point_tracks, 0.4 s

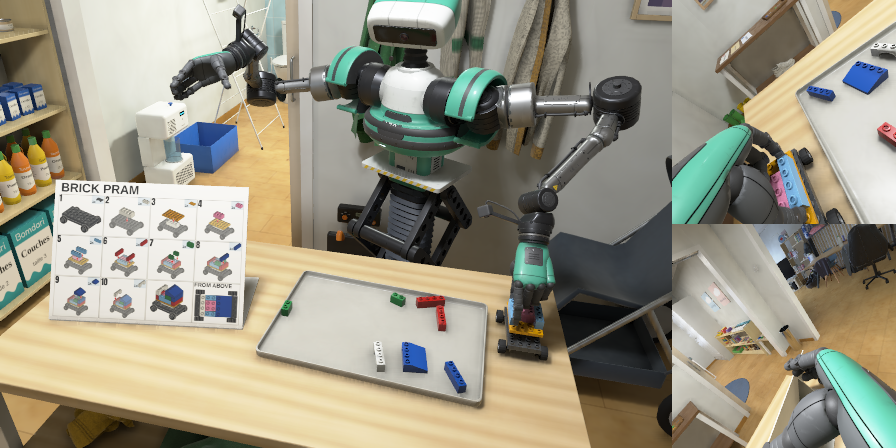R -305 -313 1165, 6 75 -65, -100 4 -4, 96, tips 15 -12 123, 21 106 124, 4 106 125, -13 107 122, -28 104 102. L 366 172 1055, -4 88 48, 21 -46 86, 38, tips 15 -11 124, 16 -83 125, 7 -45 63, -10 -43 56, -22 -42 51. Camera 732, 2 -87 -48
0: (205.8, 55.8, 1.243)
1: (225.9, 83.8, 1.167)
2: (174.1, 85.3, 1.162)
3: (0.015, -0.012, 0.123)
4: (0.021, 0.106, 0.124)
5: (0.004, 0.106, 0.125)
6: (-0.013, 0.107, 0.122)
7: (-0.028, 0.104, 0.102)
10: (526.8, 257.5, 0.998)
11: (512.9, 298.8, 1.080)
12: (515.5, 315.9, 1.030)
13: (0.015, -0.011, 0.124)
14: (0.016, -0.083, 0.125)
15: (0.007, -0.045, 0.063)
16: (-0.010, -0.043, 0.056)
17: (-0.022, -0.042, 0.051)

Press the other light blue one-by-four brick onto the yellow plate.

0: (205.7, 56.0, 1.242)
1: (225.9, 84.1, 1.166)
2: (174.0, 85.6, 1.161)
10: (527.6, 254.3, 0.994)
11: (513.9, 297.8, 1.070)
12: (515.9, 310.6, 1.033)
13: (0.017, -0.040, 0.119)
14: (0.018, -0.054, 0.120)
16: (-0.010, -0.042, 0.056)
17: (-0.021, -0.041, 0.052)
